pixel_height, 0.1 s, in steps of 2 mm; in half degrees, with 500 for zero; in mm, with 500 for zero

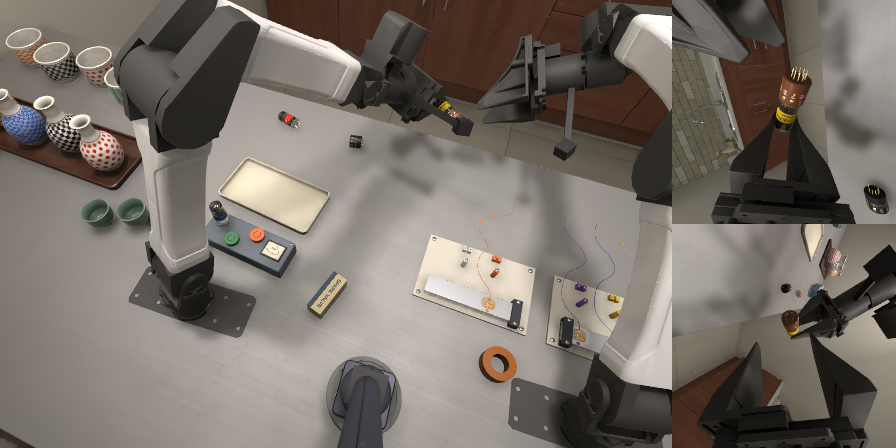R 265 478 511, -88 42 23, -48 -81 -34, 65. L 188 491 550, 55 57 61, -50 81 -31, 21. Camera 1446, 0 86 51, 100 0 0

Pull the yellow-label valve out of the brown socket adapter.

R486112484500500500494 L438102477500500500498
